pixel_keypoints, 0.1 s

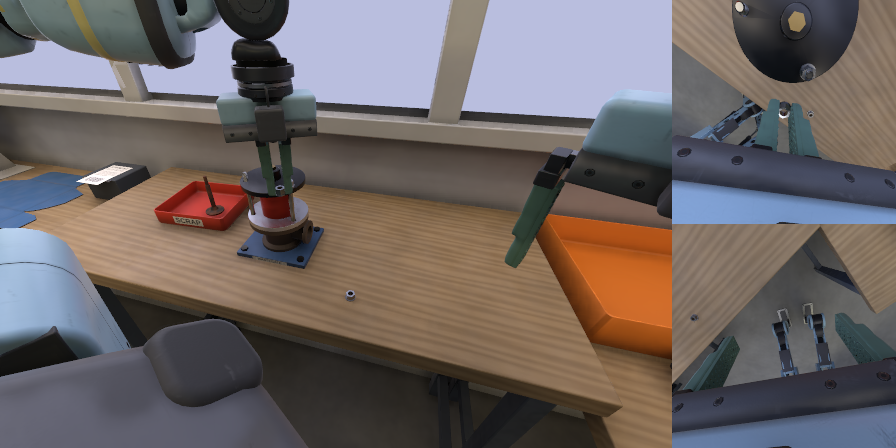R 196 47 191, 0 81 58, 70 42 -58, 110. L -82 -57 392, 0 81 58, 97 -14 19, 12. Camera 356, 0 -81 -58

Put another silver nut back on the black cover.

R895331501 L409273525431407527419413515
